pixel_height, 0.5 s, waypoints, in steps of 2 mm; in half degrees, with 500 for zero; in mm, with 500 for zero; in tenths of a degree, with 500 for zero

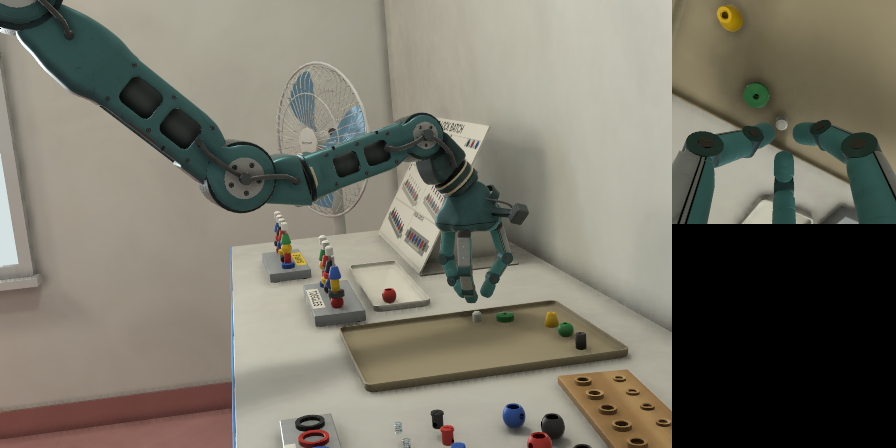R 175 329 1160, 0 100 -1, -99 0 -17, 20, tips 0 -18 152, 16 9 152, -16 9 152. Base. Camera 1163, -2 18 98, 100 9 0

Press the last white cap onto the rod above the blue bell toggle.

R476303405500500500501t500500500i500500500m501500500 B501500500
